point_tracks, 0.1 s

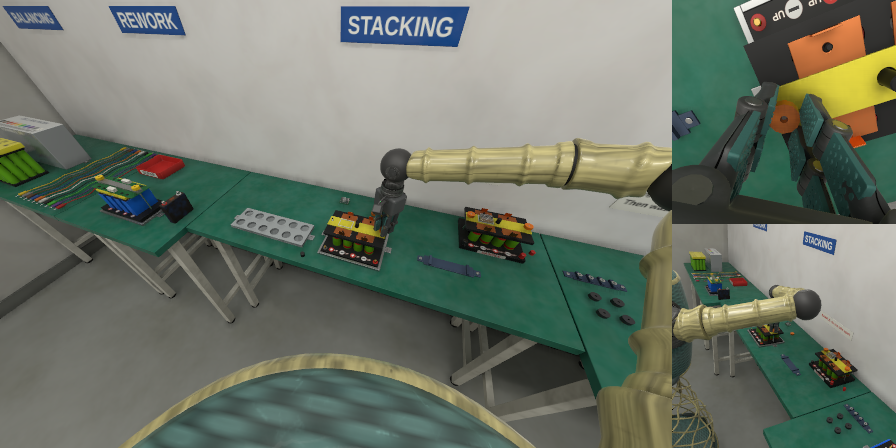R 161 10 752, 0 71 71, -55 -59 59, 22. Camera 643, 0 -71 -70
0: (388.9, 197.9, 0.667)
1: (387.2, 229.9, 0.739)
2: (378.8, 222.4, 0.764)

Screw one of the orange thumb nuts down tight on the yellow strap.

0: (388.8, 197.8, 0.667)
1: (384.6, 230.0, 0.739)
2: (381.4, 222.3, 0.765)
